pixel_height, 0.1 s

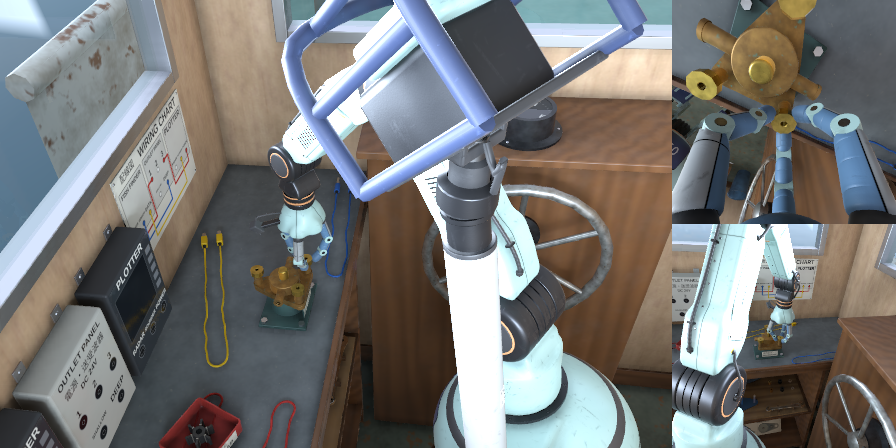R -112 906 937, 0 100 -1, 17 1 98, 21, tips 0 -19 146, 16 9 146, -16 9 146. Base. Camera 1010, -4 66 75, 100 5 0

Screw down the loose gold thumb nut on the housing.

R305257105501556499486t500508497i490495495m509495496 B500500500
